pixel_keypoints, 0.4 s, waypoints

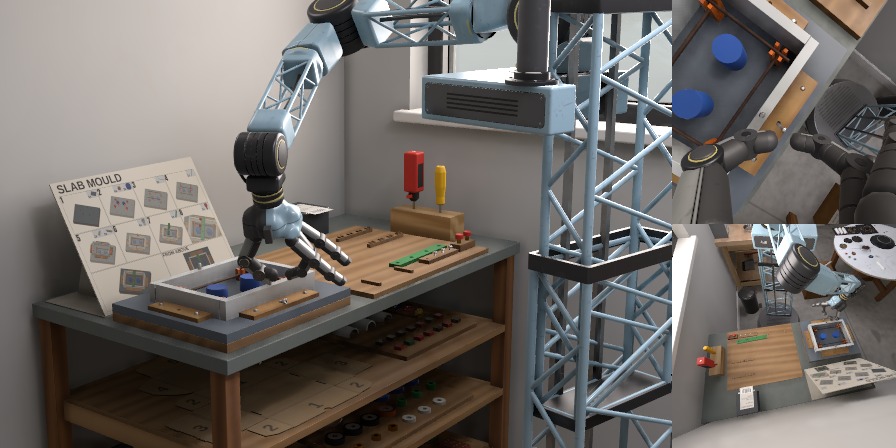R -107 106 2097, 11 85 51, 99 -6 -12, 14, tips 0 -20 158, 30 125 156, 0 17 160, -30 119 162. Base. Camera 1543, -1 -97 -23

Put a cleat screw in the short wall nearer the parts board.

R448510491439581495453577501t500500499i500500501m500500500r500506494 B500500500
